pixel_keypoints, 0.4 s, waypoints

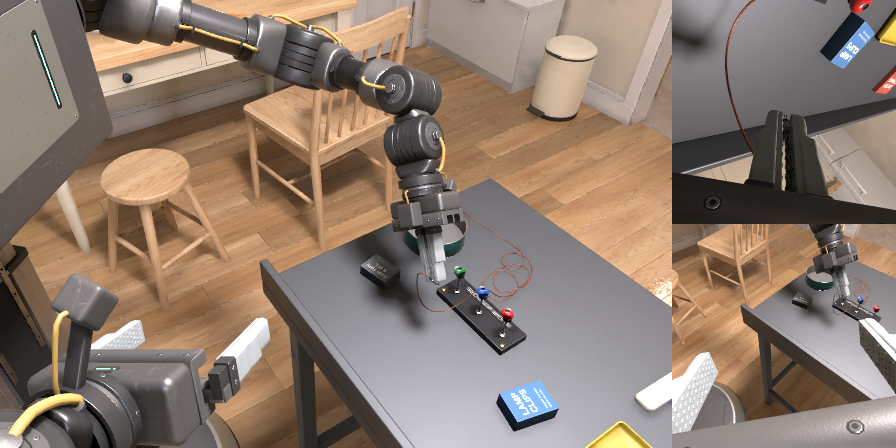R -121 94 482, 26 -24 94, 96 -6 -28, 110. L 155 77 890, 16 99 -2, 59 -11 -80, 5. Camera 778, 0 -75 -67

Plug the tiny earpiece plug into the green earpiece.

R265781500 L594442534615550532603553519
